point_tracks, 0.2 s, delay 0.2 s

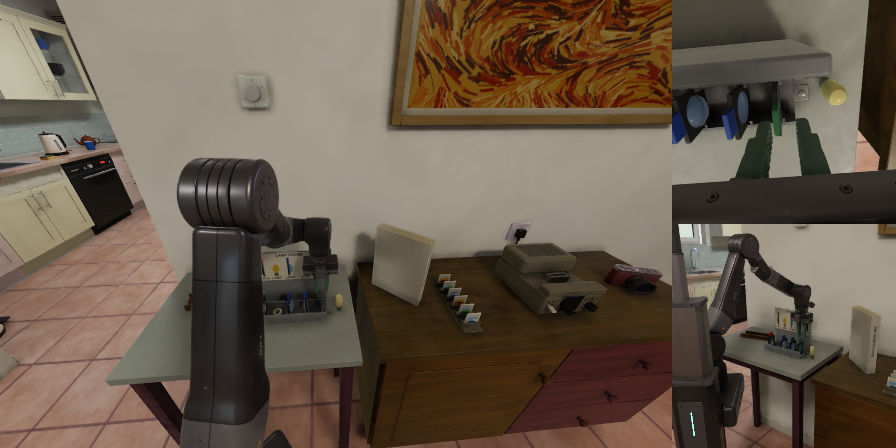R -50 216 766, 0 88 47, 100 -4 7, 22. Base. Camera 679, 0 -88 -47
0: (319.3, 257.9, 0.710)
1: (314.4, 286.6, 0.765)
2: (326.6, 285.9, 0.768)
base: (0.000, 0.000, 0.000)

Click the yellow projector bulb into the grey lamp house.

0: (336.8, 258.5, 0.727)
1: (326.8, 286.8, 0.781)
2: (346.7, 285.6, 0.786)
